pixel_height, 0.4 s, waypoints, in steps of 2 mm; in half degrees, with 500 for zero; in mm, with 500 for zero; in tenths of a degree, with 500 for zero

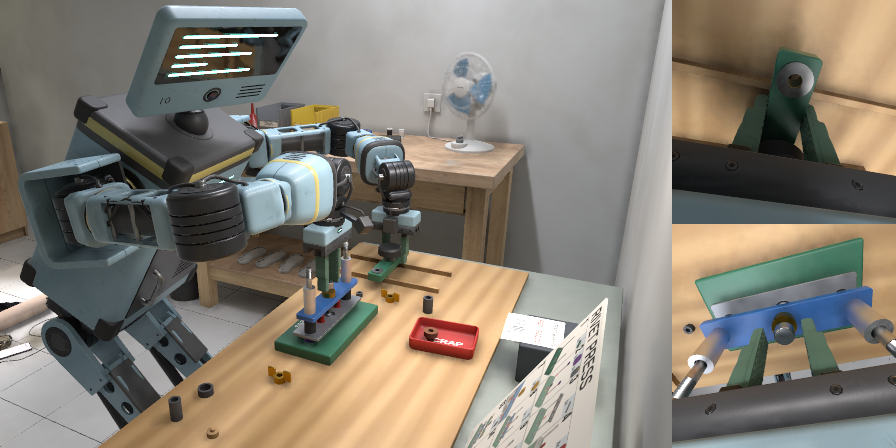R -17 466 986, 0 100 0, -45 0 -89, 36. L 145 546 1289, 1 100 0, 89 -1 -46, 34. Base. Camera 1390, 0 33 94, 100 1 0

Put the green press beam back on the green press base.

R325251493 L395227461499500500467
